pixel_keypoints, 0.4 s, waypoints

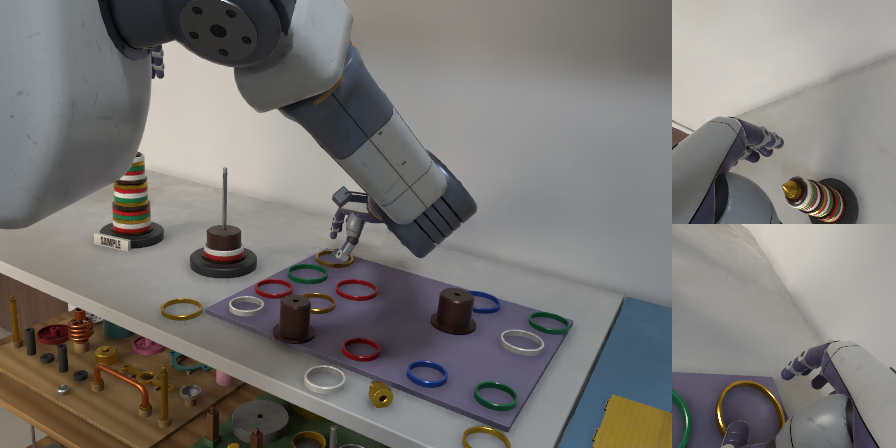R 18 45 1216, -23 82 52, -34 -57 75, 75, tips 50 13 103, 21 96 125, 5 111 120, -13 101 115, -28 87 101. L -335 -261 1100, -7 94 32, -14 31 -94, 96, tips 15 12 123, 21 -106 124, 4 -106 125, -13 -107 122, -28 -104 102. Base. Camera 468, 7 -94 -32

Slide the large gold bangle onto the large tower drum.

R523475508517576506498529509t500500500i500500500m500507501r500506501l500506501 L306167500 B500500500
